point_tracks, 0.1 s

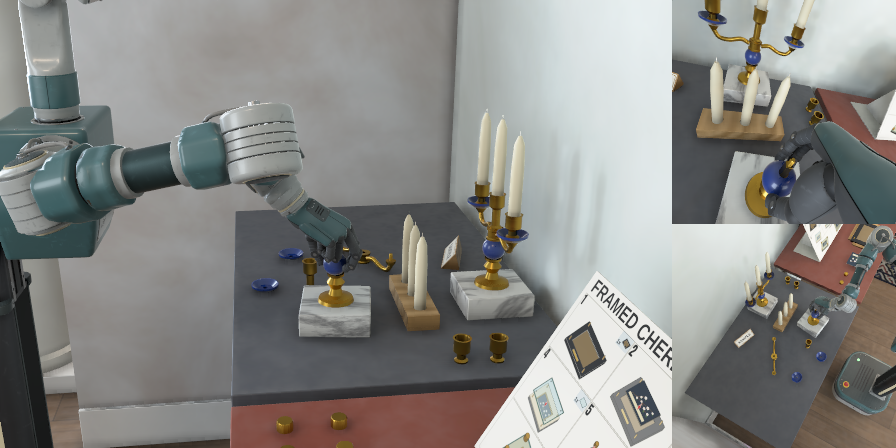R -2 68 1408, 10 81 58, 94 11 -32, 35, tips 15 20 124, 24 71 125, 6 70 125, -10 42 56, -22 42 51. Base. Camera 671, -1 -94 -34
0: (326.8, 206.1, 1.339)
1: (319.8, 258.0, 1.417)
2: (348.2, 261.9, 1.399)
3: (0.015, 0.020, 0.124)
4: (0.024, 0.071, 0.125)
5: (0.006, 0.070, 0.125)
6: (-0.010, 0.042, 0.056)
7: (-0.022, 0.042, 0.051)
base: (0.000, 0.000, 0.000)

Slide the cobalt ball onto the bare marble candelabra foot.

0: (326.7, 206.0, 1.338)
1: (319.2, 257.9, 1.417)
2: (348.5, 262.0, 1.398)
3: (0.015, 0.019, 0.124)
4: (0.024, 0.072, 0.125)
5: (0.006, 0.072, 0.125)
6: (-0.011, 0.042, 0.057)
7: (-0.021, 0.042, 0.051)
